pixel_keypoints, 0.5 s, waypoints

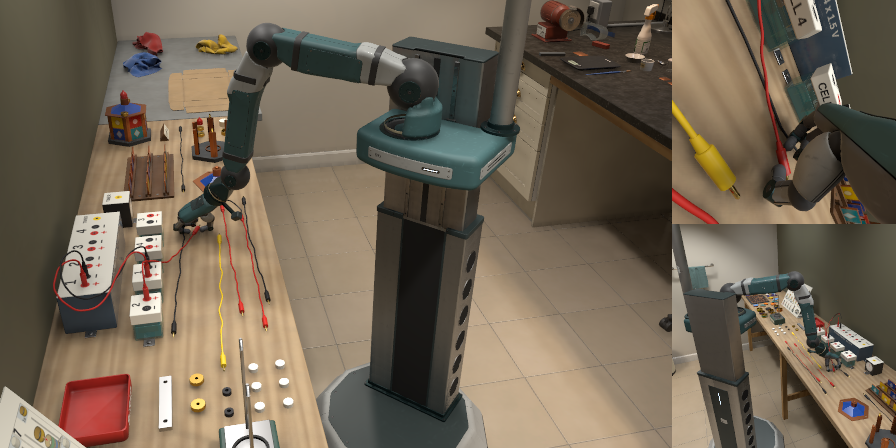R -390 23 1832, -12 59 80, -97 12 -23, 12, tips 17 27 106, 18 66 107, 7 43 74. Base. Camera 947, 1 -86 -50

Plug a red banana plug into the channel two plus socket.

R357472501364512500355513501t500505500i500493500m500500500 B500500500
